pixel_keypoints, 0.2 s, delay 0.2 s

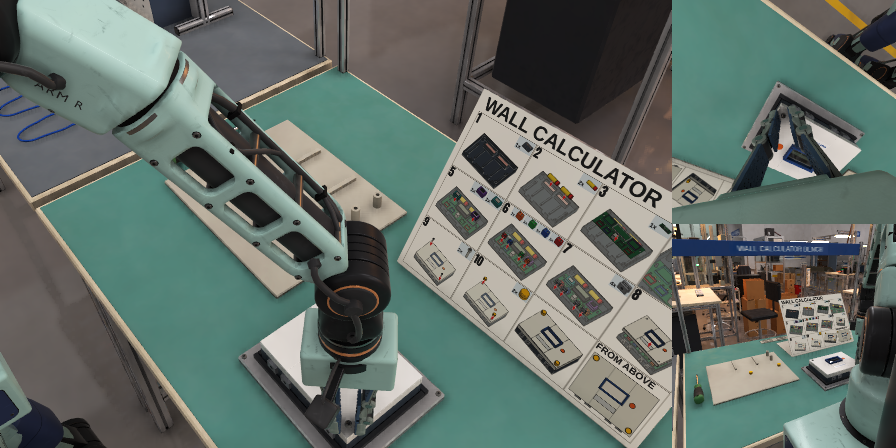R 14 232 764, 0 68 73, -100 -5 5, 17. Base. Camera 790, 0 -68 -73

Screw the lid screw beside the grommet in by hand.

R512710501517781507505795494 B500500500
